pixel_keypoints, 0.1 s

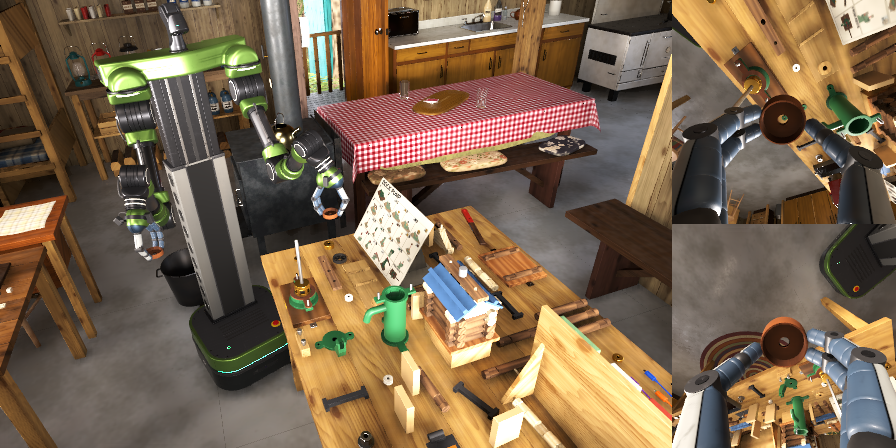R -575 82 1474, 18 84 52, 12 -54 83, 47, tips 0 -32 146, 12 33 147, -12 30 146. L -18 -45 1570, 2 90 44, 94 13 -32, 47, tips 0 32 146, 12 -32 147, -12 -32 147. Base. Camera 1190, -7 -84 -54

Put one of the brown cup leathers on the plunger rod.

R303490500314546503321529497t500502500i500498499m500499500 L493428500501480501486477499t500498500i500501500m500501500 B503475508
